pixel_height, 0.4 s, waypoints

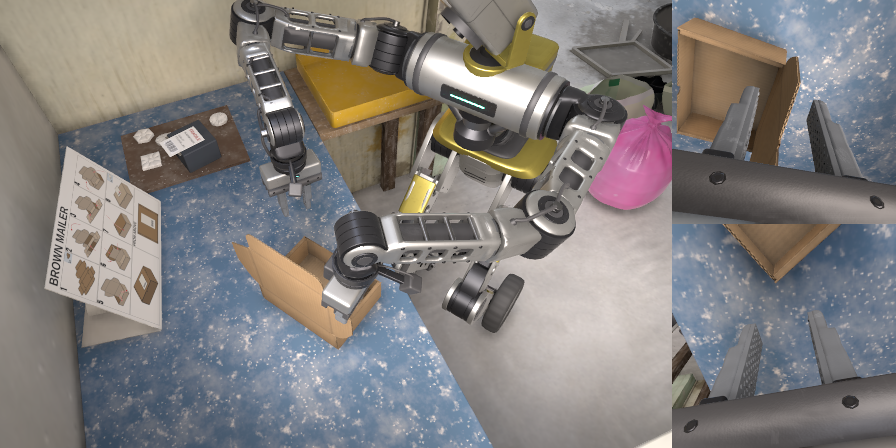R -127 830 688, -1 100 -5, -91 -3 -41, 38. L -17 762 415, -9 99 7, -52 1 -85, 40. Base. Camera 975, -4 79 61, 100 5 0

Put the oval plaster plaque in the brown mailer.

R260178143497545501504 L347307211501496501500 B500500500
